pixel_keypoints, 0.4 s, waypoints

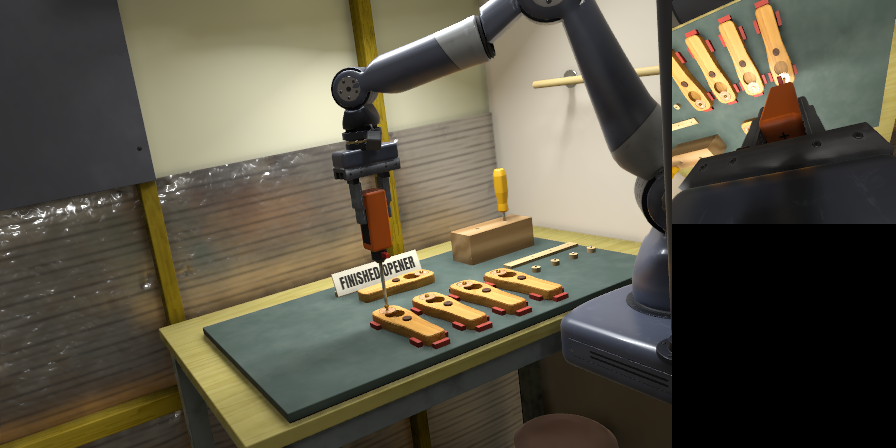R 68 -18 1090, 15 97 20, -88 23 -42, 42. Base. Camera 437, -15 -97 -20

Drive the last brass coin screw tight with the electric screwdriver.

R528392501550485499525496503
